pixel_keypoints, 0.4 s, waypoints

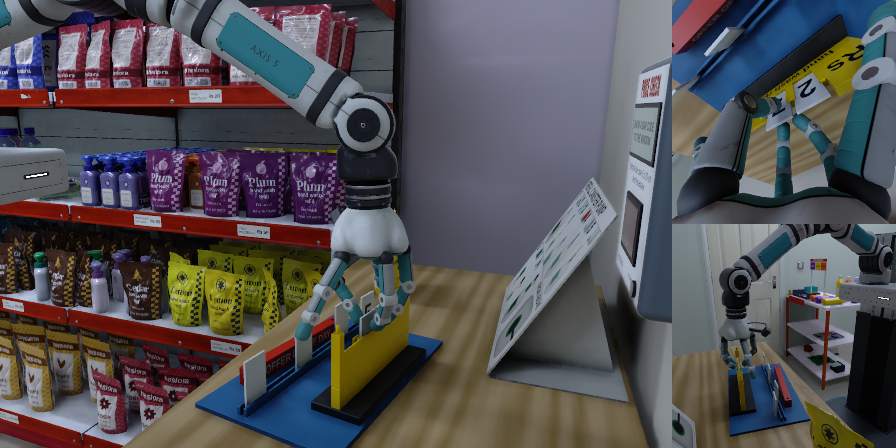R 47 123 693, 3 98 19, 86 7 -51, 22, tips 0 -19 147, 108 -35 133, 11 15 146, -11 15 146, -108 -35 134. Base. Camera 380, 0 -98 -22

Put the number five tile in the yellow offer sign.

R531457503517586500549589509t500501500i503499497m500500500r500500500l496499496 B500500500
